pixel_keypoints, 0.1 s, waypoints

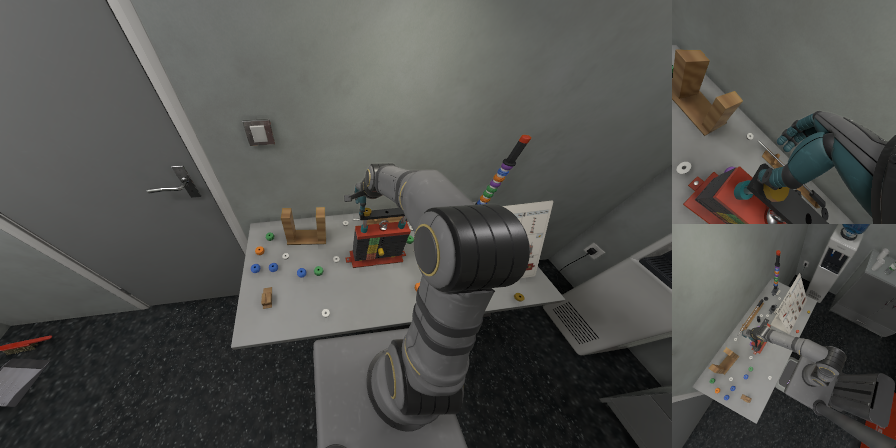R 80 -60 733, 0 67 75, -14 -74 66, 39, tips 16 11 105, 18 62 105, 3 62 105. Base. Camera 791, 0 -66 -75

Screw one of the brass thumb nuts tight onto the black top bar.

R532421516529474519526459510t496509499i500500500m500500500 B500500500
